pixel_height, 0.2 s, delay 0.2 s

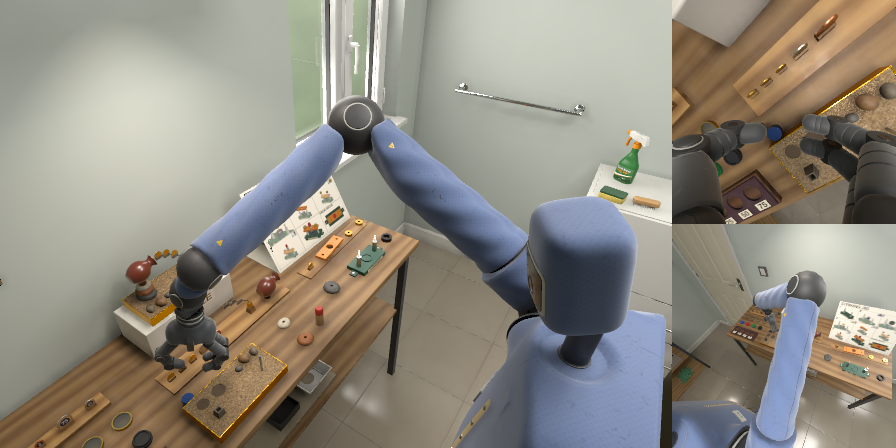R -354 907 675, -15 99 3, 97 14 22, 40, tips 0 -32 159, 15 30 160, -15 31 160. Base. Camera 995, 0 58 82, 100 0 0

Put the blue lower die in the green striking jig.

R186379063506437491500t500500500i500500500m500500500 B500500500
